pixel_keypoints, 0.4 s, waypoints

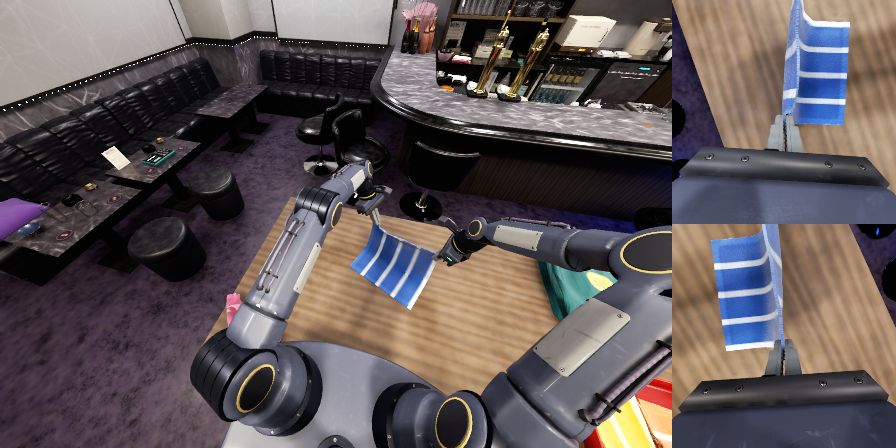R 349 113 776, -19 42 88, 64 -62 44, 3. L 159 -11 882, 35 75 56, -65 62 -43, 3. Base. Camera 823, 0 -64 -76

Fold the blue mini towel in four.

R619536492596553500598550493 L529462492536499500538497494 B500500500
